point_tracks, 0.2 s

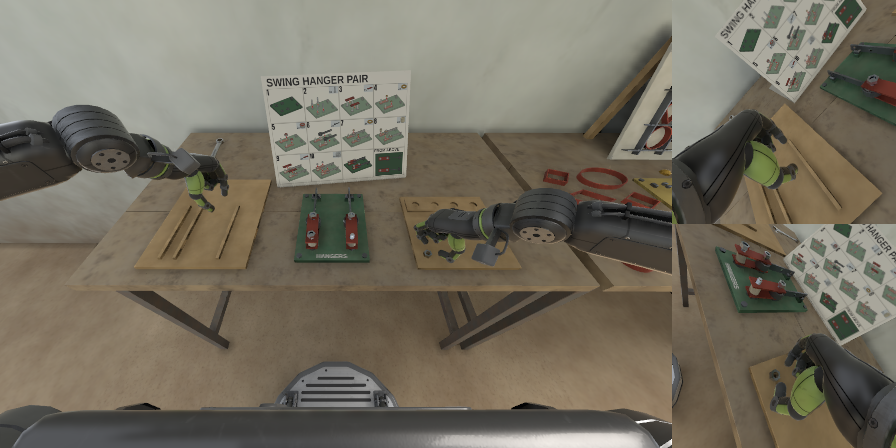R 225 59 524, 1 64 77, -63 -59 50, 16, tips 17 25 107, 17 68 108, 7 43 74, -10 40 66, -21 39 59. L -267 -57 503, 0 65 76, -26 74 -62, 22, tips 15 -21 124, 15 -72 125, 7 -44 74, -10 -40 66, -21 -39 59. Base. Head 0 50. Camera 461, 0 -64 -76
0: (451.2, 213.8, 0.431)
1: (437.8, 253.3, 0.515)
2: (424.9, 243.5, 0.532)
3: (0.017, 0.025, 0.107)
4: (0.017, 0.068, 0.108)
5: (0.007, 0.043, 0.074)
6: (-0.010, 0.040, 0.066)
7: (-0.021, 0.039, 0.059)
10: (189.7, 149.8, 0.411)
11: (210.6, 204.0, 0.490)
12: (221.4, 191.7, 0.516)
13: (0.015, -0.021, 0.124)
14: (0.015, -0.072, 0.125)
15: (0.007, -0.044, 0.074)
16: (-0.010, -0.040, 0.066)
17: (-0.021, -0.039, 0.059)
base: (0.000, 0.000, 0.000)
head: (-0.001, 0.871)

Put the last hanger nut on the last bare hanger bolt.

0: (451.4, 214.6, 0.433)
1: (438.4, 254.0, 0.516)
2: (425.4, 244.1, 0.534)
6: (-0.010, 0.040, 0.065)
10: (189.4, 149.5, 0.411)
11: (210.4, 203.6, 0.490)
12: (221.2, 191.4, 0.516)
